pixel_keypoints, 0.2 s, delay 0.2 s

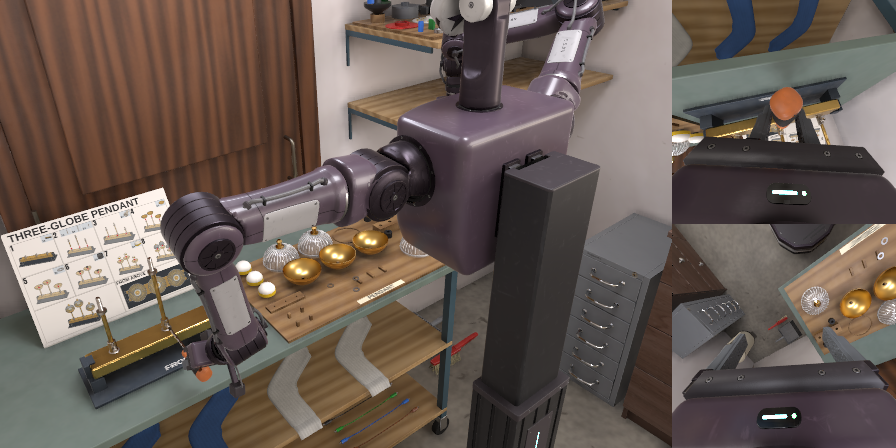R 342 -239 1547, 11 88 46, -99 15 -6, 110. L -302 299 1199, -57 39 72, -78 3 -63, 33. Base. Camera 933, -4 -87 -49

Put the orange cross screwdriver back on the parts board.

R620308500 L399698476373716491382712473 B500500500
